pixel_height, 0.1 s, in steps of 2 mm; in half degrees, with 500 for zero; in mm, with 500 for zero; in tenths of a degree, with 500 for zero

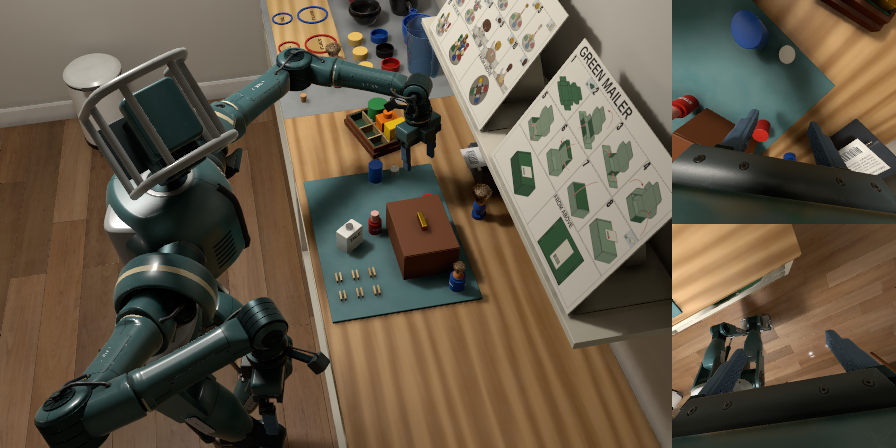R -144 1123 665, 0 100 0, -4 0 -100, 110. L 162 1288 1437, 5 100 -6, 80 0 60, 68. Base. Camera 2242, -3 73 69, 100 4 0

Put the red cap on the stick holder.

R275395560 L424175471498494498500 B500500500
